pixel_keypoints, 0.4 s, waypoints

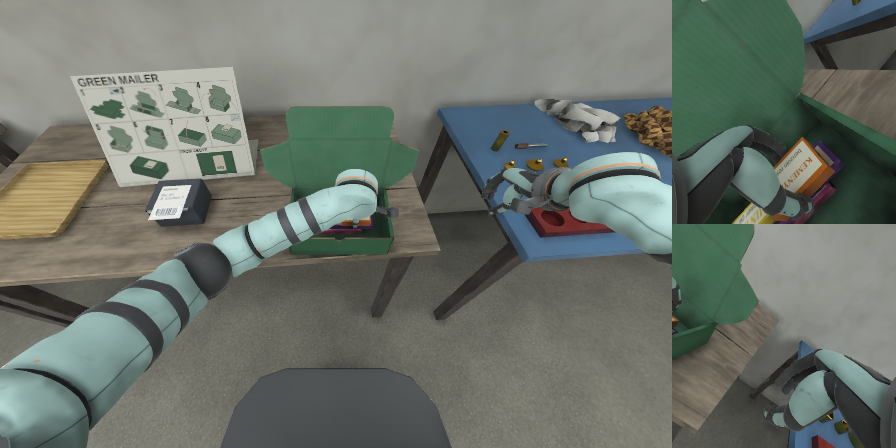R 317 -44 504, -9 48 87, 6 -87 48, 25, tips 13 21 104, 18 59 105, 4 59 105. L 48 -28 636, 0 59 81, 0 81 -59, 48, tips 13 -5 104, 18 -65 106, 4 -65 106. Base. Head 0 46. Camera 1343, 0 -58 -81

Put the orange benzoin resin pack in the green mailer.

R691387527645466513639436520t500500500i500500500m500500500 L521410415519489418517450438t500507500i500488500m500488500 B500500500
